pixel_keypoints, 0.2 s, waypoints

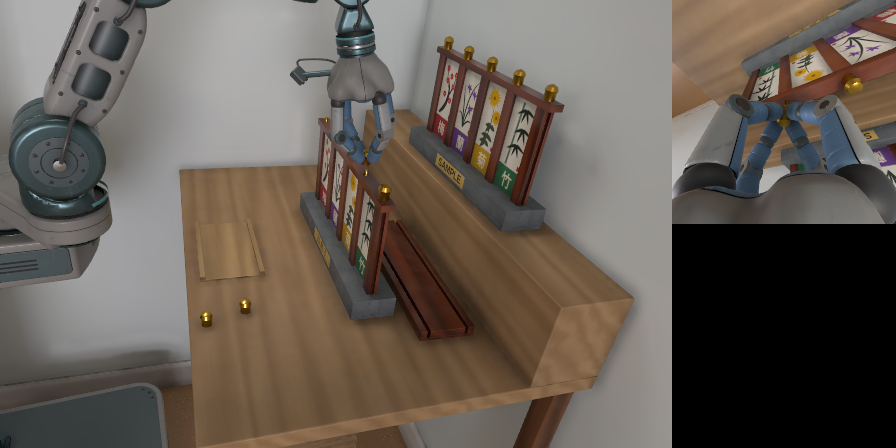R 51 -122 866, 12 87 47, 81 -36 47, 13, tips 0 -16 156, 16 0 157, 0 16 157, -16 0 157. Base. Camera 595, 9 -86 -50

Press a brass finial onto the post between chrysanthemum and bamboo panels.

R524285507526395510536389503t500519489i469500479m500470479r531500478 B500500500
